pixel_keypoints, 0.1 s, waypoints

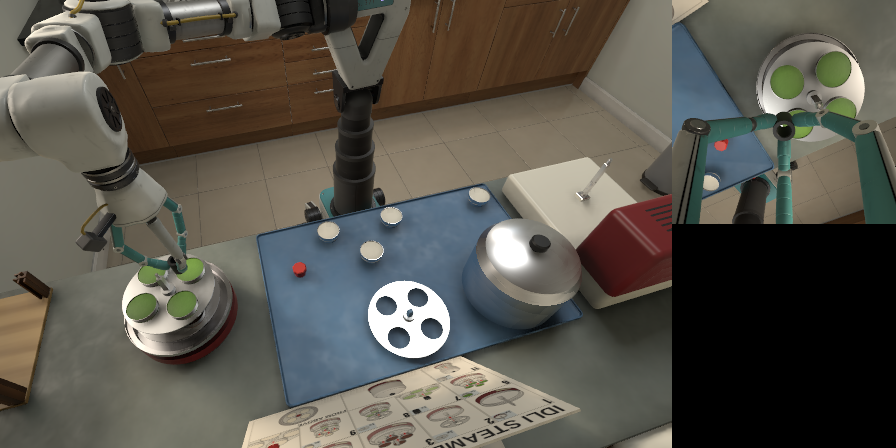R -271 64 609, 2 61 79, -75 -52 42, 18, tips 0 -15 199, 14 8 199, -13 8 199. Base. Camera 734, -1 -62 -79

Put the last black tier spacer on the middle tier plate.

R278488501318561506310549496t500508497i489493496m511493496 B500500500
